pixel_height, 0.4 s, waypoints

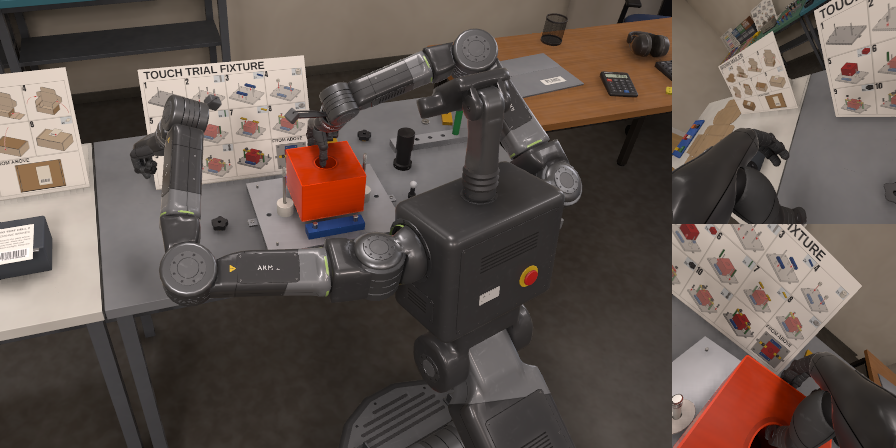R -8 945 1305, 2 100 -4, -29 4 96, 44, tips 14 17 125, 24 75 126, 6 76 125, -10 43 56, -22 42 51. L -337 872 1108, 0 100 0, 86 0 -51, 61, tips 15 -9 125, 24 -85 125, 6 -84 126, -10 -41 66, -22 -40 59. Base. Camera 1084, 2 67 74, 100 -4 0

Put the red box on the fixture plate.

R318157129499500500486t502535489i498482496m500483495r500499500l501499500 L162176212500500500499t500501500i500500500m500501500r500500500l500500500 B500500500
